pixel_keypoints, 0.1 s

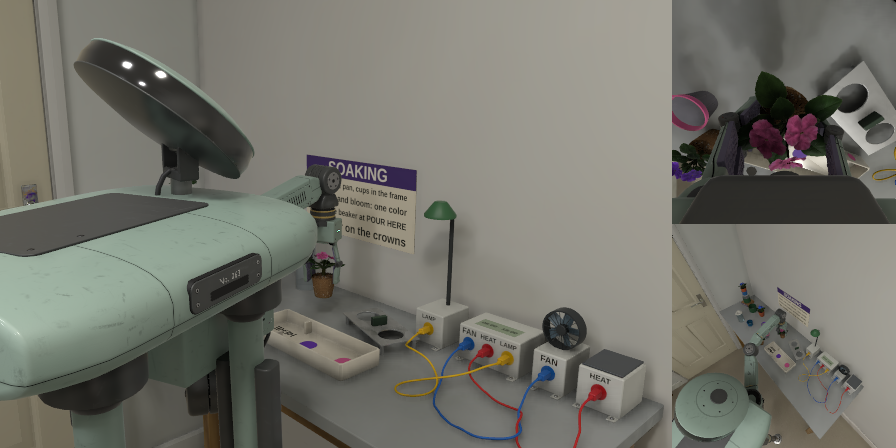R -34 129 1580, -1 97 23, 92 10 -39, 62. Base. Camera 603, 0 -97 -23

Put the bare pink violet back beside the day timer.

R493510477479577477506584478 B500500500
